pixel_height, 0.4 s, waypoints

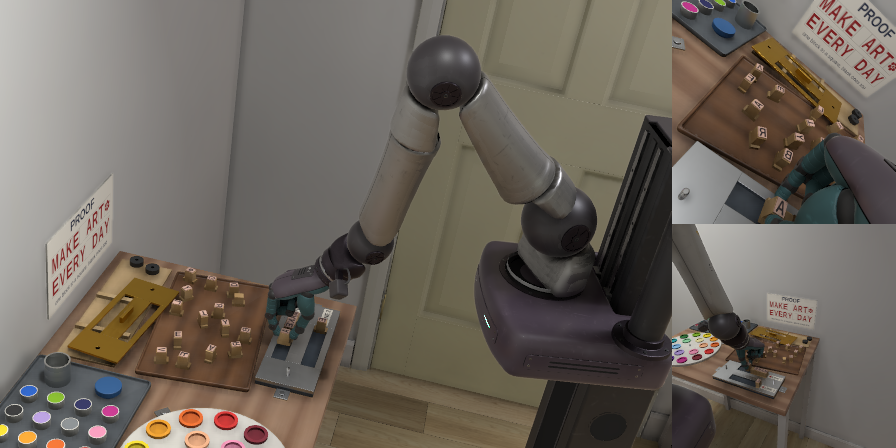R 49 961 1253, 0 100 0, -98 -1 19, 5, tips 15 33 124, 16 60 125, 7 44 65, -10 42 57, -22 41 52. Base. Camera 1005, 7 51 86, 99 -14 0

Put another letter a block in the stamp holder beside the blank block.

R285330042501501500495t500507498i501493498m500500500r500500500l501499501 B500500500
